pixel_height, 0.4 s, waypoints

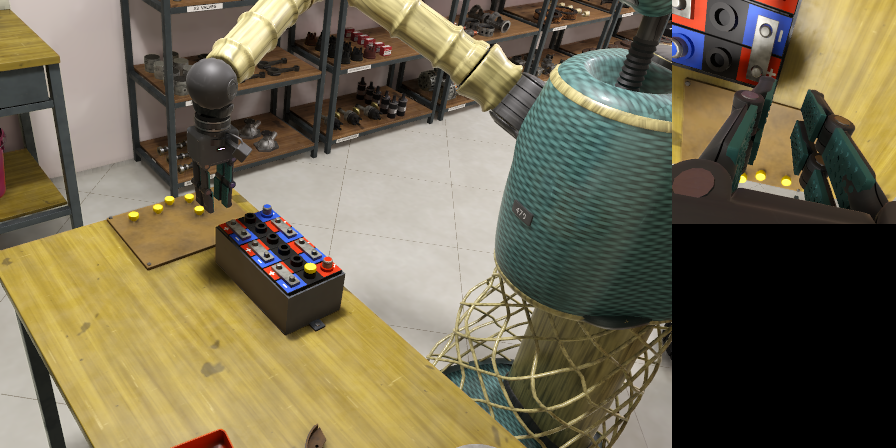R -165 668 1017, 1 100 0, -77 1 -63, 26. Base. Camera 835, 6 57 82, 99 -11 0

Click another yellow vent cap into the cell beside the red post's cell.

R153180134500500501500 B500500500
